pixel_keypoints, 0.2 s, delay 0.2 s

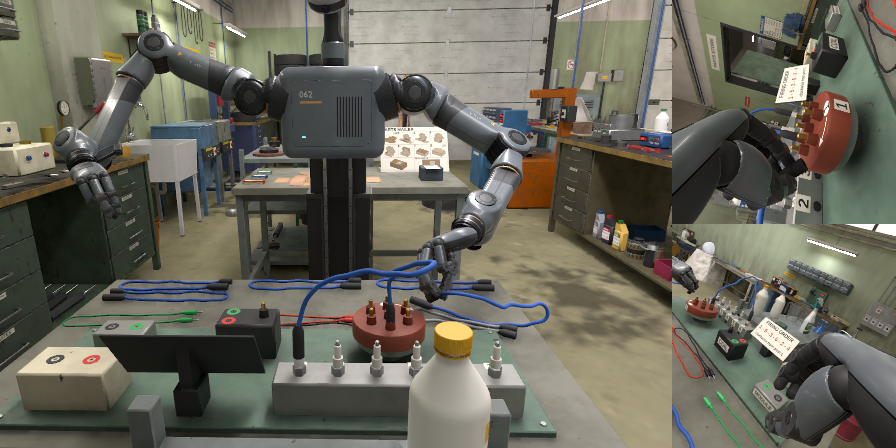R -503 -29 1009, 38 92 7, 41 -10 -91, 24, tips 17 27 124, 25 67 124, 6 67 124, -13 40 67. L 190 124 821, -7 89 -45, 89 27 38, 7, tips 16 -40 123, 25 -65 125, 6 -63 124, -14 -43 56. Base. Camera 473, -1 -96 -28

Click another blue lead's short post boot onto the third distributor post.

R256406500278481497277477503t500500500i500500500m500500500r500500499 L596510502597592478588587487t504476489i499515495m500511495r500501501 B500500500
